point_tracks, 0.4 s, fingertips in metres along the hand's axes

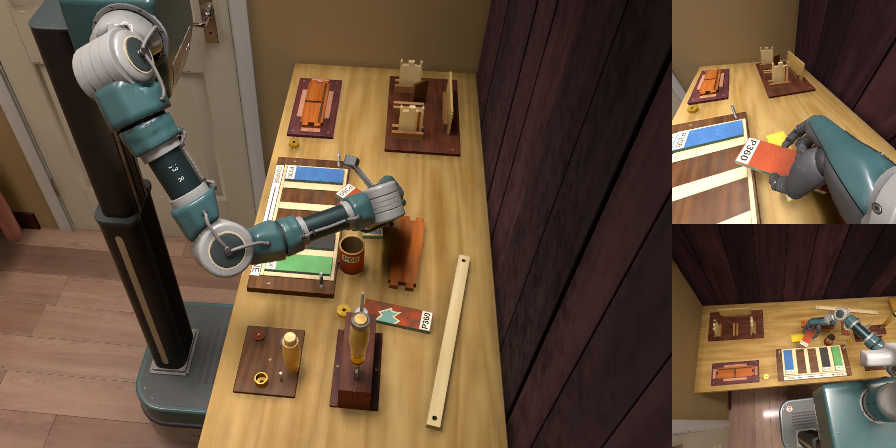R 69 -51 1431, -42 30 86, 66 -55 51, 27, tips 14 18 124, 15 75 125, 6 45 62, -10 42 56, -22 42 51. Base. Camera 1094, 0 -68 -74
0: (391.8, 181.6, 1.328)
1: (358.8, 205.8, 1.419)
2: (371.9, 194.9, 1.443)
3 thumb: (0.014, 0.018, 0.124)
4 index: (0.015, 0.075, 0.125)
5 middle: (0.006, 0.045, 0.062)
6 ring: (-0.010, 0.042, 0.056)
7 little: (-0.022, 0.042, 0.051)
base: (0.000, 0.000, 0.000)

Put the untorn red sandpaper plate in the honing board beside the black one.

0: (364.5, 176.4, 1.343)
1: (332.6, 205.4, 1.423)
2: (338.1, 196.5, 1.443)
3 thumb: (0.016, 0.038, 0.120)
4 index: (0.017, 0.055, 0.120)
6 ring: (-0.010, 0.042, 0.057)
7 little: (-0.021, 0.041, 0.052)
